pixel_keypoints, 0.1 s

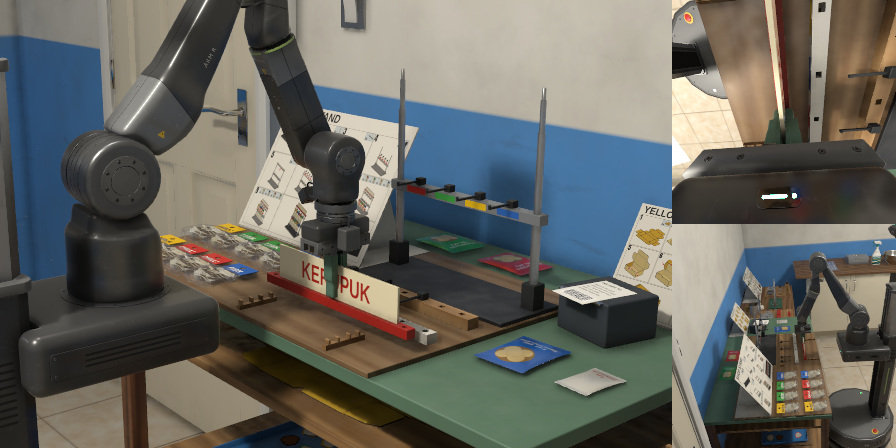R -1 108 1727, -1 97 26, 78 -16 61, 4. Base. Camera 617, 1 -97 -26

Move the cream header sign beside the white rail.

R499500501492606500505601502 B500500500
